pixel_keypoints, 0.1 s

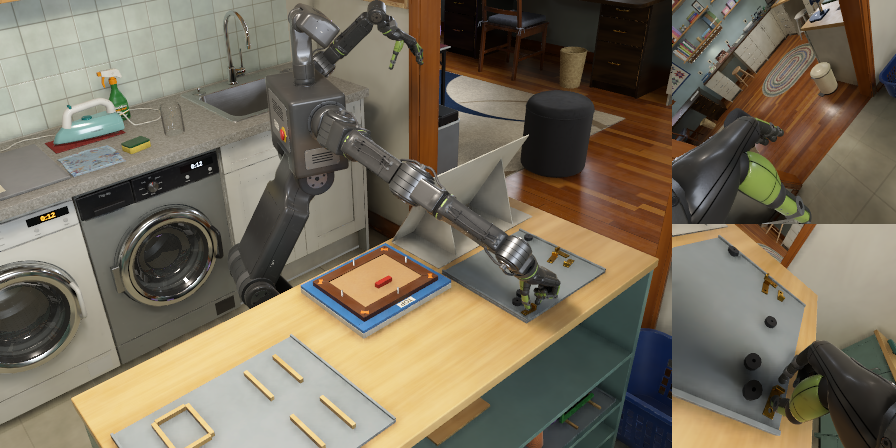R 494 196 1656, 6 86 50, 85 -31 44, 8, tips 15 30 125, 16 63 125, 6 43 74, -10 40 66, -21 39 60. L 256 -585 2418, 6 86 50, -94 22 -27, 96, tips 15 12 123, 21 -106 124, 4 -106 125, -13 -107 122, -28 -104 102. Base. Camera 1061, -6 -86 -50

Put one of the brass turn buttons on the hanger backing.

R699556500692617501698613499t500506500i500495500m500499500r500500500l501500500 L568211500
